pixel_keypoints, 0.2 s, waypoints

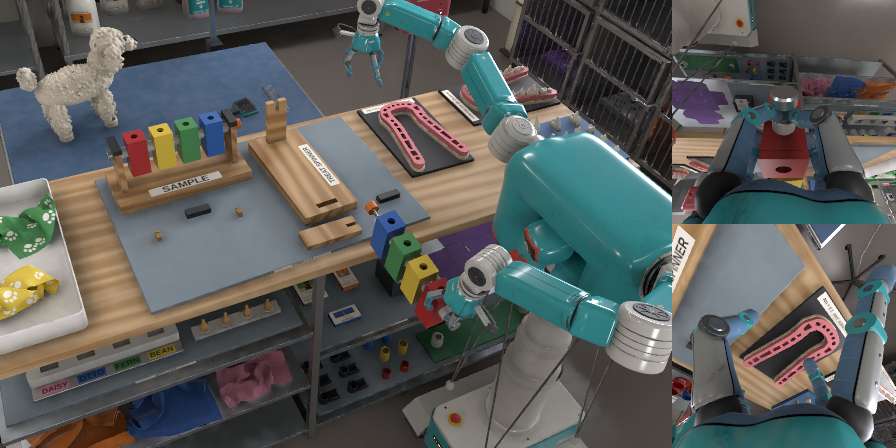R 79 -449 1983, -7 71 70, 87 -29 39, 74, tips 0 -43 123, 93 0 111, 0 44 123, -93 0 111. L 240 190 1448, -21 51 83, -28 78 -55, 36, tips 0 9 121, 10 0 123, 0 -40 123, -39 0 122. Base. Camera 1256, 6 -72 -69

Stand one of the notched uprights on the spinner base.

R528215499509277498538266500t500500500i503500497m500500500r497500497 L630599498606646502610621496t502478485i463508466m508543477r543503476 B498500500
